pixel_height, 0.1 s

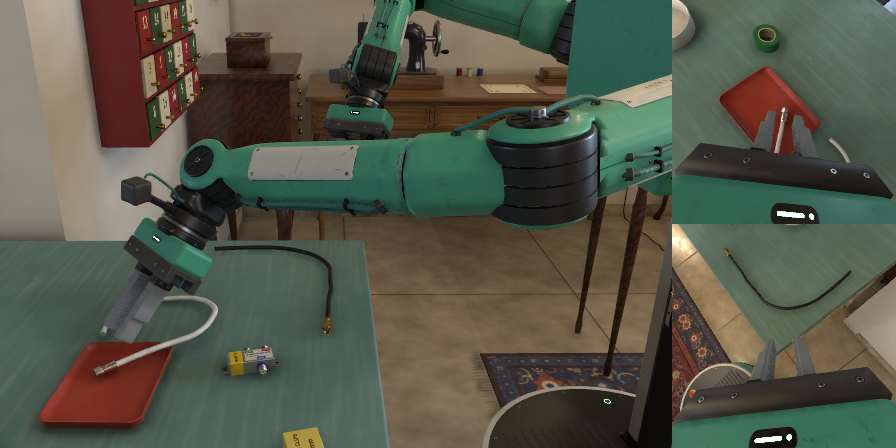R 14 336 1040, -27 80 -53, -88 1 47, 24. L -249 389 632, -52 74 -43, -64 -1 77, 24. Camera 453, 0 38 92, 100 0 0

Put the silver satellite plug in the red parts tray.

R342173117500500500500 L149286101500499500500
